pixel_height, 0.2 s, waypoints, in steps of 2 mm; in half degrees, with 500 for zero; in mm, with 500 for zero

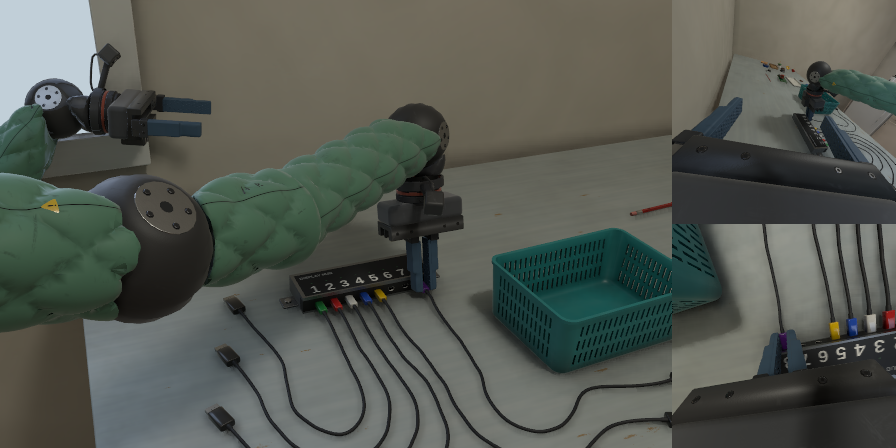R 129 554 858, 9 97 -25, -94 0 -35, 10. L -204 370 1019, 100 7 4, 4 -7 -100, 110. Camera 1377, 0 47 88, 100 -1 0

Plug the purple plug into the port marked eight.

R420277411502500500490 L198116504500500500500
